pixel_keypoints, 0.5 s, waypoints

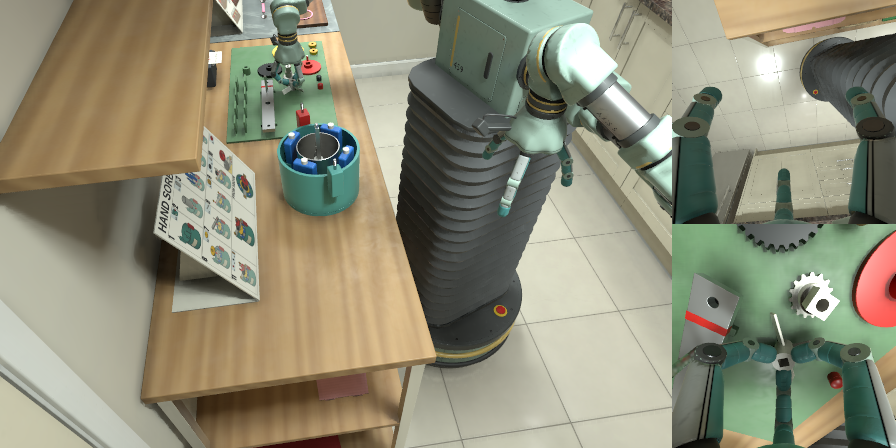R -144 -464 1591, 3 66 75, 99 -11 6, 18, tips 0 -18 131, 15 9 131, -15 8 131. L 323 -78 847, 3 66 75, -47 -65 59, 142, tips 0 82 147, 71 -41 147, -71 -41 147. Base. Camera 1780, -3 -66 -75

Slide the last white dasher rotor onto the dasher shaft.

R459218394459276400467273402t500518487i475486477m524487477 L700350500651394500715476500t500500500i500500500m500500500 B500500500
